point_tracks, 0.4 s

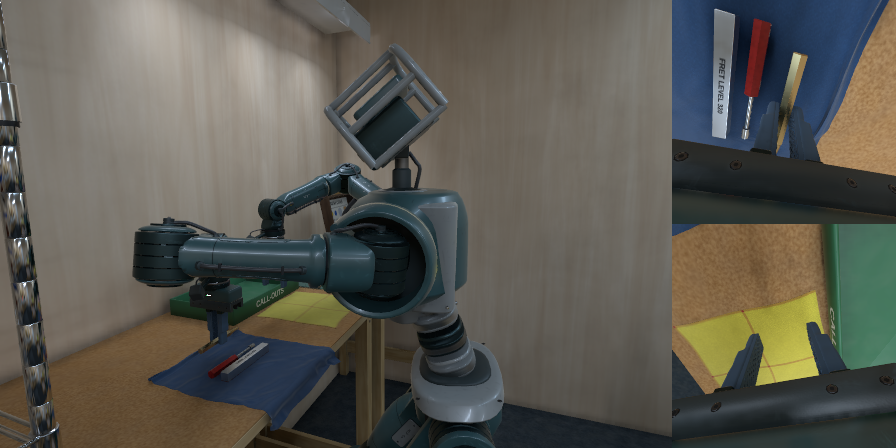R -176 166 1156, 1 99 15, -92 -5 40, 50. L -266 257 914, 1 99 15, -93 -4 38, 13. Base. Camera 434, -2 -99 -14
0: (272.2, 239.8, 1.138)
1: (284.1, 282.2, 1.142)
2: (263.3, 279.7, 1.170)
10: (214.6, 285.1, 0.896)
11: (211.7, 335.1, 0.920)
12: (223.5, 337.3, 0.908)
base: (0.000, 0.000, 0.000)

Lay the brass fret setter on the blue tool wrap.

0: (272.1, 239.9, 1.138)
1: (284.1, 282.3, 1.142)
2: (263.3, 279.7, 1.170)
10: (218.6, 301.9, 0.895)
11: (217.2, 351.8, 0.918)
12: (226.7, 353.8, 0.908)
